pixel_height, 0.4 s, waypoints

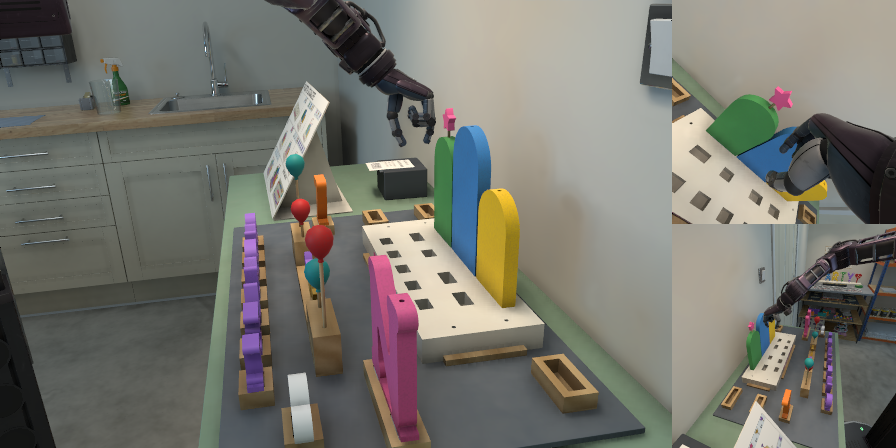R 118 211 933, 6 99 -13, 99 -4 13, 16, tips 13 19 104, 13 60 105, 6 36 62, -9 34 56, -18 33 50. Base. Camera 463, -2 36 93, 100 6 0

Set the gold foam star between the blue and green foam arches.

R365205172483499501501t500500500i501501500m500500499r500500499l500500500
